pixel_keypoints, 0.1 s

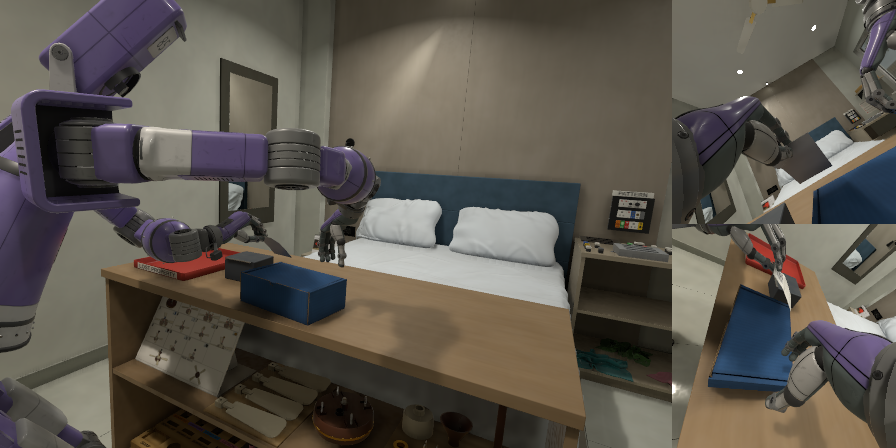R -9 92 989, -1 100 7, -53 -7 84, 67, tips 15 6 125, 21 88 125, 4 88 126, -12 89 122. L -213 35 1085, 54 39 74, -35 91 -22, 0, tips 16 -42 124, 21 -53 125, 4 -52 125, -12 -50 121. Base. Camera 1192, 6 -99 -15

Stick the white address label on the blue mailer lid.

R496483500504555503488548497i500501500m500500500r500499500 L408496468438527470440517470t501486494i499508497m500505498r500501500 B500500500
